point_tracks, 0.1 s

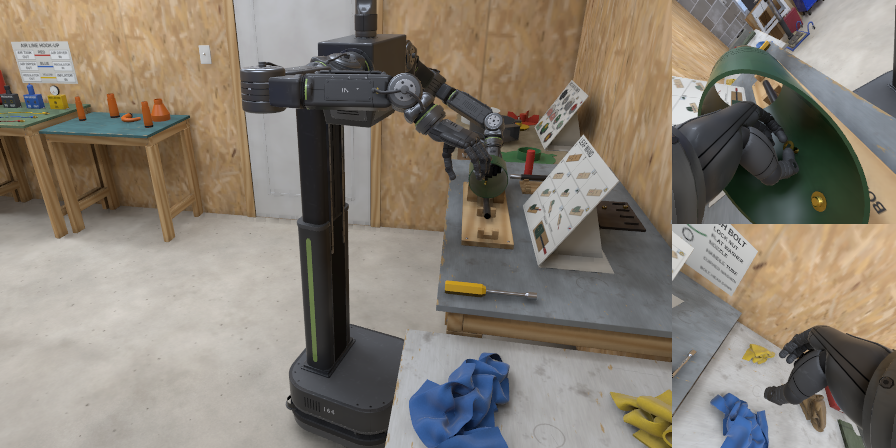R 261 -101 985, 21 92 34, 87 -2 -49, 45, tips 12 11 105, 18 67 105, 3 68 105, -11 68 102, -23 70 92. L 540 -159 1770, 3 90 44, 23 -43 87, 5, tips 15 -25 91, 16 -48 92, 5 -37 57, -8 -34 50, -18 -34 46. Base. Camera 1595, -3 -90 -43
0: (458.1, 112.9, 0.944)
1: (449.9, 173.6, 1.001)
2: (482.3, 171.3, 0.969)
3: (0.012, 0.011, 0.105)
4: (0.018, 0.067, 0.105)
5: (0.003, 0.068, 0.105)
6: (-0.011, 0.068, 0.102)
7: (-0.023, 0.070, 0.092)
10: (489.2, 146.4, 1.717)
11: (485.3, 177.5, 1.780)
12: (485.6, 179.9, 1.759)
13: (0.015, -0.025, 0.091)
14: (0.016, -0.048, 0.092)
15: (0.005, -0.037, 0.057)
16: (-0.008, -0.034, 0.050)
17: (-0.018, -0.034, 0.046)
base: (0.000, 0.000, 0.000)

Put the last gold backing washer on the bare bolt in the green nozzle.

0: (458.0, 112.8, 0.944)
1: (449.9, 173.6, 1.001)
2: (482.2, 171.2, 0.969)
10: (489.4, 148.4, 1.719)
11: (485.3, 179.5, 1.781)
12: (485.4, 181.6, 1.764)
13: (0.015, -0.029, 0.090)
14: (0.016, -0.044, 0.090)
16: (-0.009, -0.034, 0.050)
